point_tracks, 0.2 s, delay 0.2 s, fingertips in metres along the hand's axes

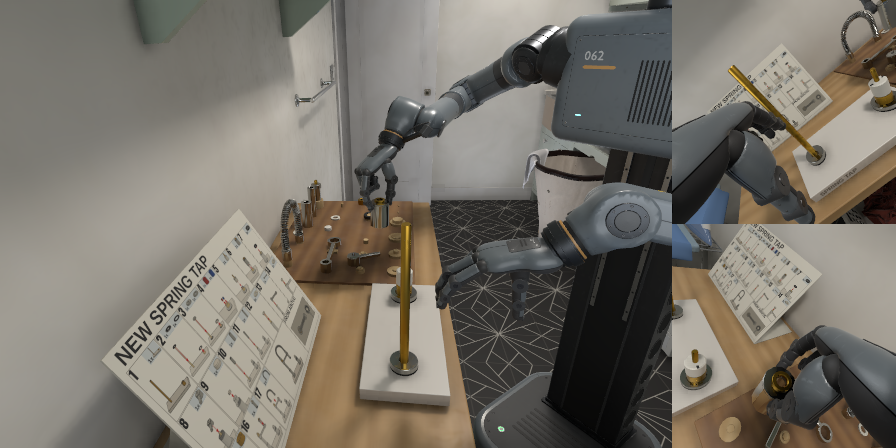R 101 -53 962, 13 96 25, -91 22 -35, 23, tips 15 19 123, 26 73 125, 6 45 64, -14 43 56. L 224 119 623, -20 86 47, 95 28 -11, 96, tips 17 13 122, 29 -106 123, 6 -107 125, -18 -107 121. Base. Camera 570, -6 -90 -42
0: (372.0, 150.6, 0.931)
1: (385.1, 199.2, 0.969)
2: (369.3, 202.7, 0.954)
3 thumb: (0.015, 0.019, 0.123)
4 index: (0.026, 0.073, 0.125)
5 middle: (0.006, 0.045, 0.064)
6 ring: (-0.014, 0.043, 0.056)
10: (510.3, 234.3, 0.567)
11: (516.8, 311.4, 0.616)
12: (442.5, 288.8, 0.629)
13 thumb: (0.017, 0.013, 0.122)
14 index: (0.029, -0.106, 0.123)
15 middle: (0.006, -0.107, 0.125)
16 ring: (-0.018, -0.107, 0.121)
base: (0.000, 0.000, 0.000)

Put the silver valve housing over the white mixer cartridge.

0: (380.2, 155.0, 0.860)
1: (392.7, 206.5, 0.902)
2: (384.2, 210.3, 0.886)
3 thumb: (0.022, 0.049, 0.115)
4 index: (0.023, 0.043, 0.114)
6 ring: (-0.013, 0.043, 0.056)
10: (510.3, 234.4, 0.567)
11: (516.8, 311.5, 0.616)
12: (442.4, 289.0, 0.629)
